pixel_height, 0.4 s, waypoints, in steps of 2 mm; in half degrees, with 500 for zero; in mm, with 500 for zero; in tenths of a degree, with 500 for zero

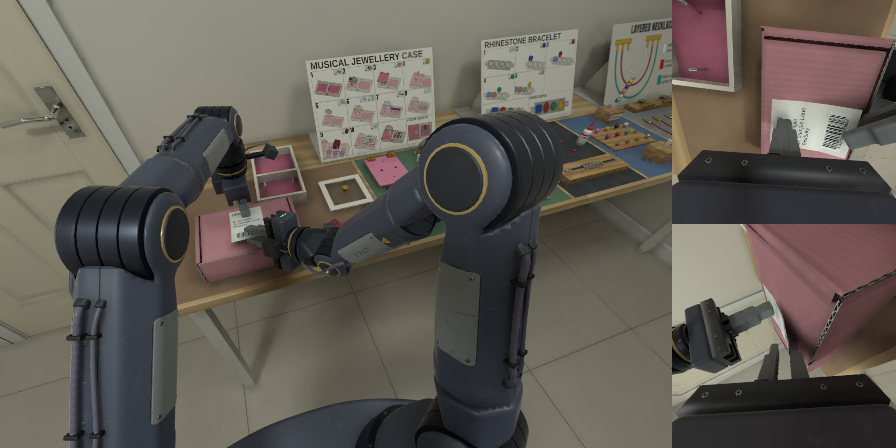R -182 500 428, -83 32 45, 13 91 -40, 14. L -217 511 510, 0 100 0, 31 0 -95, 0. Base. Camera 1418, 0 74 68, 100 0 0

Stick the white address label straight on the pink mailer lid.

R276228477 L244211454499500500500 B500500500
